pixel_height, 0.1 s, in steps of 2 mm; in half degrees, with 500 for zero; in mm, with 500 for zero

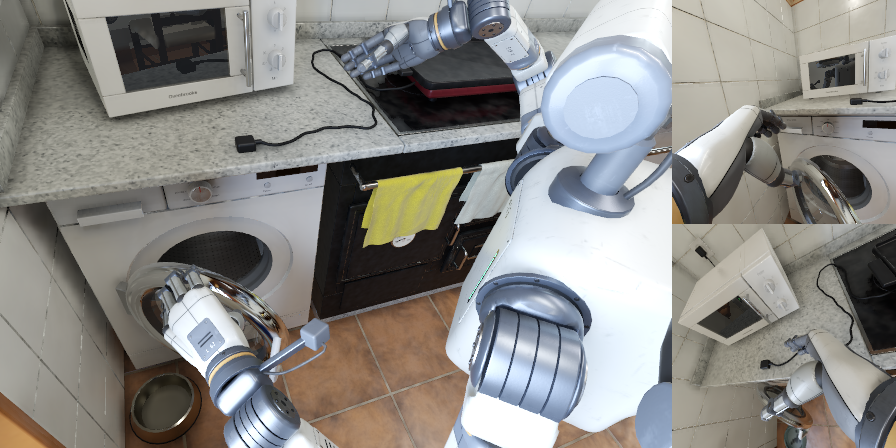R 67 294 693, -82 49 -30, -15 33 93, 96, tips 15 -12 123, 21 106 124, 4 106 125, -13 107 122, -28 104 102. L -122 503 335, -14 64 75, 74 58 -35, 73, tips 15 -3 124, 21 -91 125, 4 -91 125, -12 -92 122, -28 -93 108. Camera 1357, 8 71 70, 99 -11 0

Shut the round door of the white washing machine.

R364065534499488499500 L216299414495510513500t500500500i500500500m500500500r500500500l500500500
